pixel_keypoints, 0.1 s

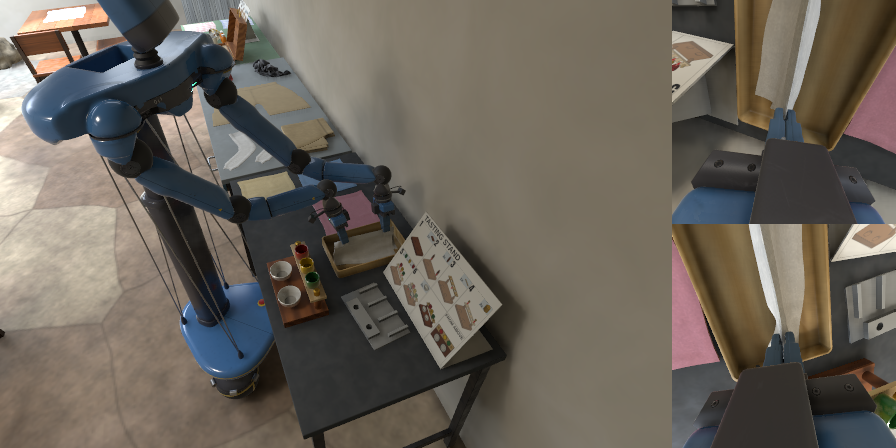R 32 60 1553, 30 82 49, 32 40 -86, 7. L 196 16 1593, 13 88 46, -32 -41 86, 5. Base. Camera 2015, -3 -73 -68

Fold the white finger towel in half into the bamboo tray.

R499481486508518483509521490 L548462487549502484550503491
